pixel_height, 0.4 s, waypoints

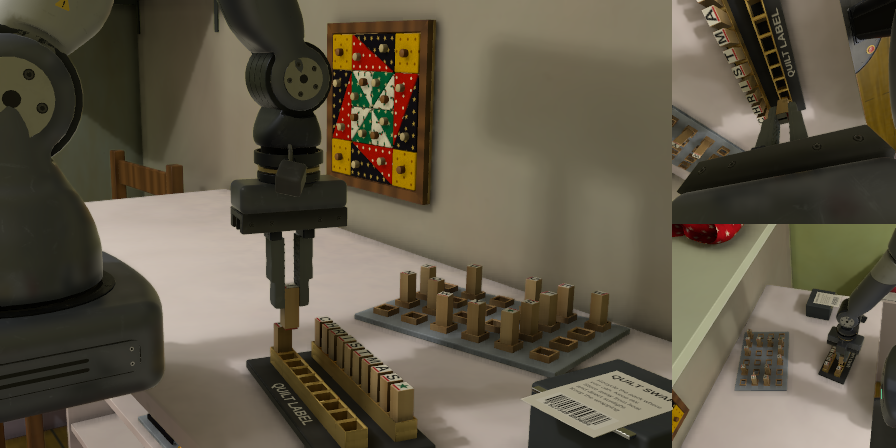R -47 252 807, 0 100 0, -93 0 -37, 15. Base. Camera 351, 0 21 98, 100 -1 0

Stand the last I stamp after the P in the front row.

R288319069500500500485 B500500500
